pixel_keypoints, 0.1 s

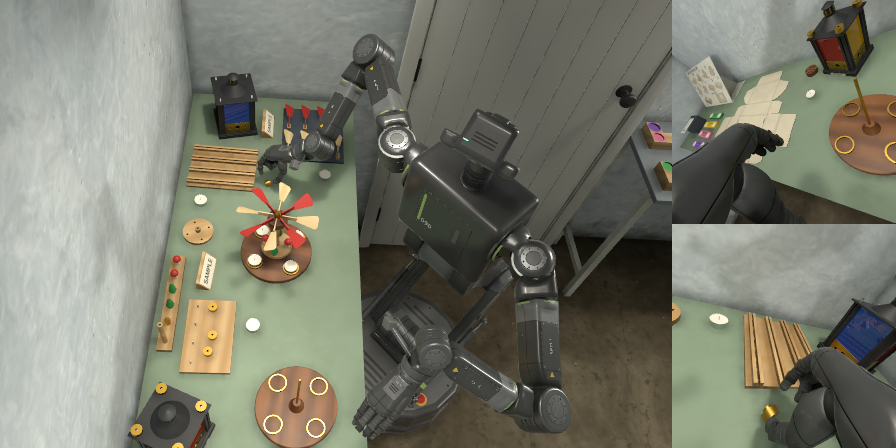R -212 -153 1891, -35 64 68, -83 -55 8, 22, tips 15 21 124, 16 73 125, 6 43 74, -10 40 66, -22 39 60. L 90 404 1329, -10 57 81, 74 -51 45, 96, tips 15 12 123, 21 -106 124, 4 -106 125, -13 -107 122, -28 -104 102. Base. Camera 1521, 10 -57 -81

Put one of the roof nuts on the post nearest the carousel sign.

R445384503439434499427418502t500500500i500500500m500500500r500500499l500500500 L548741500557745500521795500 B500500500
